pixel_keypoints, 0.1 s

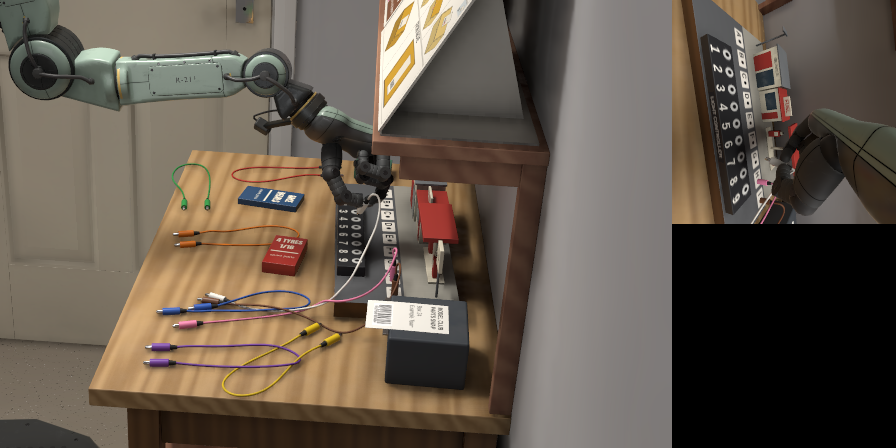R 51 -28 1767, 24 96 -15, 89 -15 42, 0, tips 23 42 129, 25 64 132, 8 54 76, -14 52 67. Camera 866, 5 -90 -44

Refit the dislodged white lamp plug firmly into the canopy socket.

R508372499531477498541473500t501509496i501491495m500500500r500500500
